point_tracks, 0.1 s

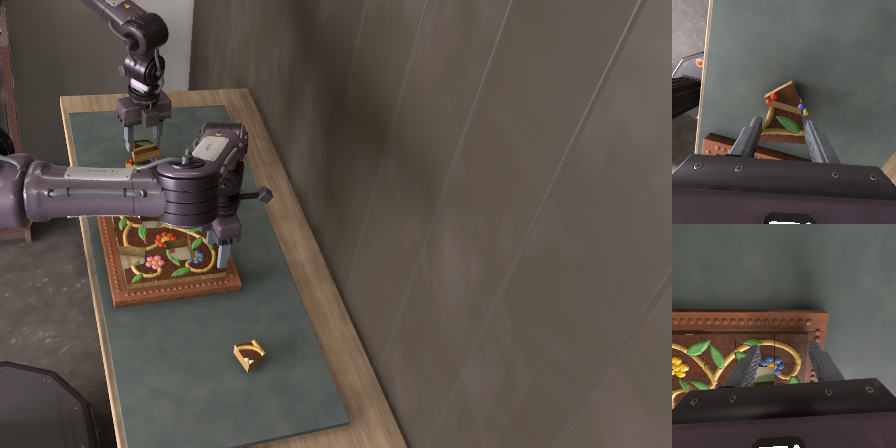R -245 54 1612, -18 72 67, 41 68 -61, 61. L -441 -186 1786, -18 72 67, 82 -26 50, 54. Base. Camera 1245, 18 -72 -67
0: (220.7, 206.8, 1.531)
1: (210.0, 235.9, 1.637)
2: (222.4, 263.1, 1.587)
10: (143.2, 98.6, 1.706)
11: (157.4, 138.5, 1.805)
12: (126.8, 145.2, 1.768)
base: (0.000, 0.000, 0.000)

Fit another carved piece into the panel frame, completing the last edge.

0: (231.2, 230.3, 1.490)
1: (218.5, 258.9, 1.595)
2: (233.6, 287.1, 1.547)
10: (141.3, 114.7, 1.664)
11: (155.2, 158.5, 1.754)
12: (125.7, 158.4, 1.736)
